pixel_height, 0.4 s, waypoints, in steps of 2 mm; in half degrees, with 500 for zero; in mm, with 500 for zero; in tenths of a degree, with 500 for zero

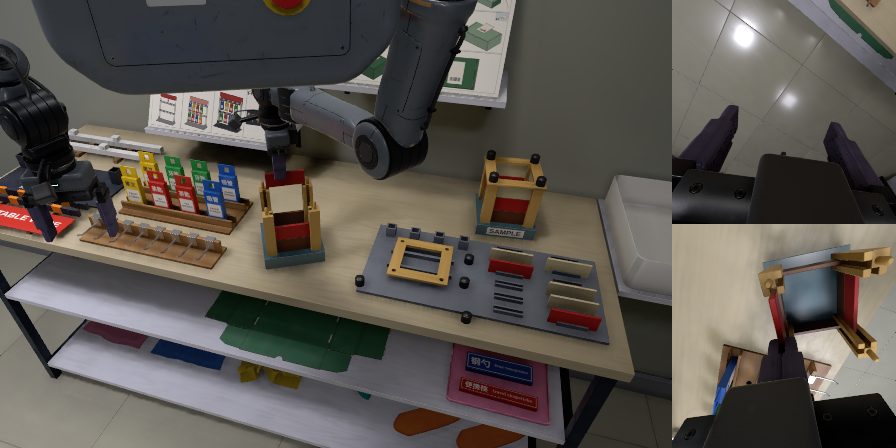R -138 584 957, 0 100 1, 19 1 -98, 5. L -446 505 645, 0 100 0, 99 0 12, 94. Base. Camera 1555, -1 61 79, 100 1 0

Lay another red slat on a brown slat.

R279176480500500500495 L080229525 B500500500
